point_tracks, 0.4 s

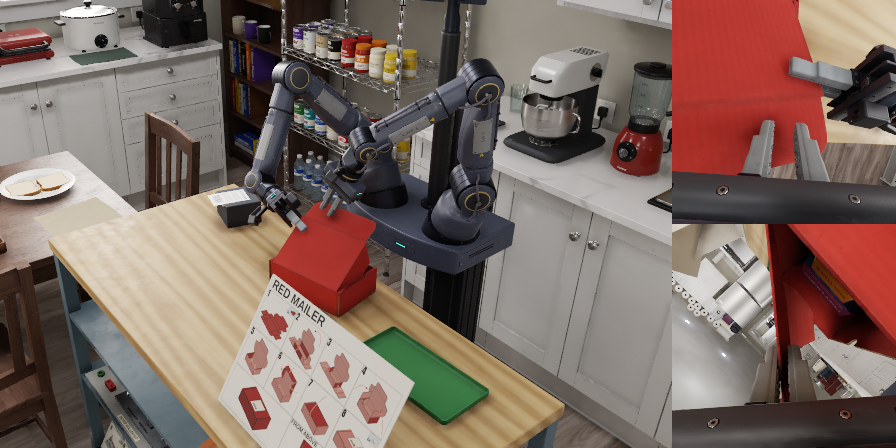R -86 12 1906, 58 57 -58, 35 46 81, 7. L -21 -41 1891, -40 69 60, -66 -68 33, 18. Base. Camera 1075, 2 -88 -48
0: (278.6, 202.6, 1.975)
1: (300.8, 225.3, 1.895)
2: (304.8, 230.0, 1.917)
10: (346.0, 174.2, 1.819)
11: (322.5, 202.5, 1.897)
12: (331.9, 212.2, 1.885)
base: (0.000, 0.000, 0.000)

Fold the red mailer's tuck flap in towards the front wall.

0: (279.4, 203.3, 1.977)
1: (301.6, 226.1, 1.898)
2: (304.7, 230.0, 1.915)
10: (351.2, 186.2, 1.853)
11: (325.5, 214.3, 1.924)
12: (334.5, 224.0, 1.910)
